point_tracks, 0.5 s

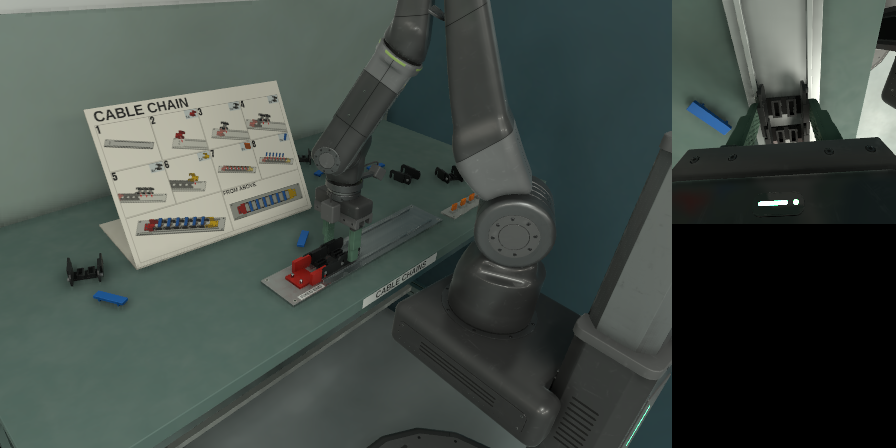R 9 48 1012, -5 87 49, 72 37 -59, 56. Base. Camera 593, 8 -85 -52
0: (342.8, 192.9, 0.953)
1: (326.2, 239.6, 1.034)
2: (353.6, 254.8, 0.989)
base: (0.000, 0.000, 0.000)

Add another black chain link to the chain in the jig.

0: (344.6, 196.7, 0.950)
1: (322.8, 239.3, 1.040)
2: (357.3, 260.4, 0.985)
